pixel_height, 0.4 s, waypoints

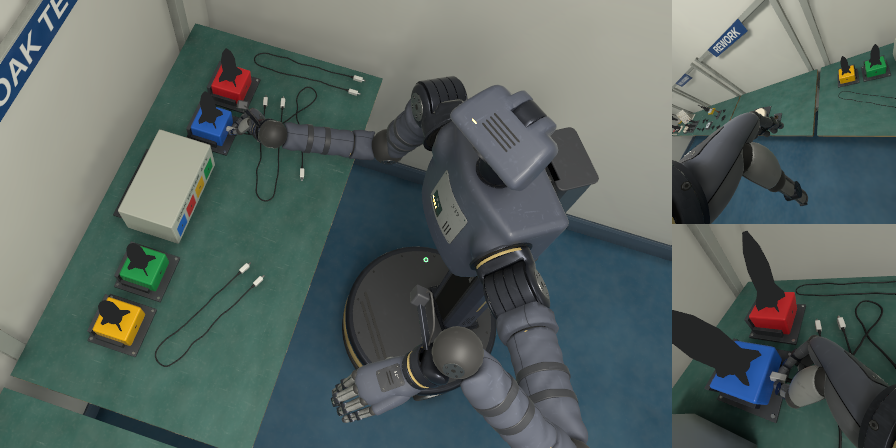R -207 1587 983, -72 70 2, 27 26 93, 2, tips 15 35 123, 16 61 125, 7 45 62, -10 43 56, -22 42 51. L 118 1103 188, 0 100 0, 96 0 27, 96, tips 15 12 123, 21 -106 124, 4 -106 125, -13 -107 122, -28 -104 102. Base. Camera 1635, 5 91 40, 100 -5 0

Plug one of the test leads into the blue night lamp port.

R240125067500479500521t500486501i499514500m500499507r500498506l500498505 L370384532
